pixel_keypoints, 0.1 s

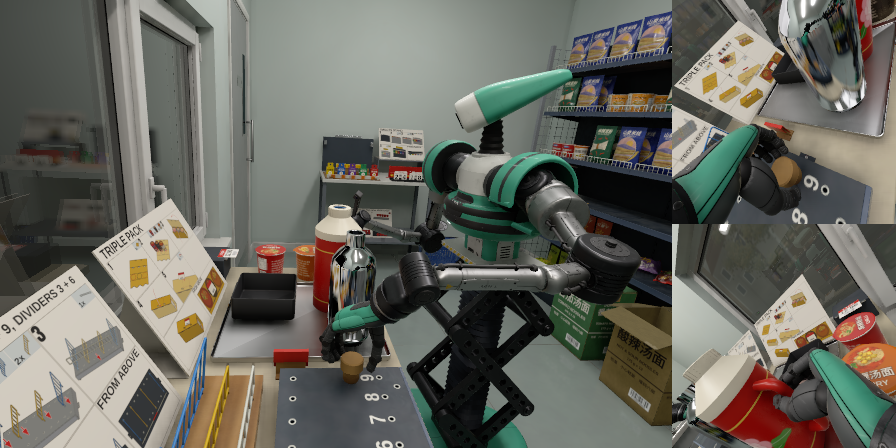R -5 50 1111, 8 41 -91, -99 -3 -10, 2, tips 15 37 125, 21 53 125, 4 55 125, -13 53 122, -28 59 110. L 35 245 692, -6 96 28, 83 20 -51, 51, tips 15 -14 124, 21 -80 125, 4 -80 126, -12 -81 122, -28 -83 110. Base. Camera 519, 6 -96 -28

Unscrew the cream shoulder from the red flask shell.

R494499500500524500495524500t500501499i500499500m500500500r500498499l500498499 L523604496537704494501681499t500505500i500495500m500495499r500496500l500496499 B500500500
